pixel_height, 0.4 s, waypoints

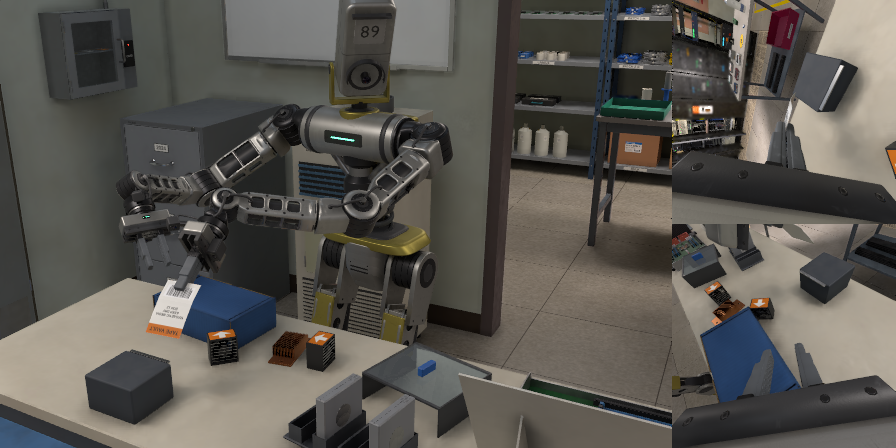R -414 621 1560, 37 68 -63, -86 -1 -52, 31. L -308 578 1321, -32 55 -77, 21 84 50, 0. Base. Camera 791, 0 32 95, 100 1 0

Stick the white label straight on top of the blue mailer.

R157261169500500500500 L182285213500500500501 B445496569
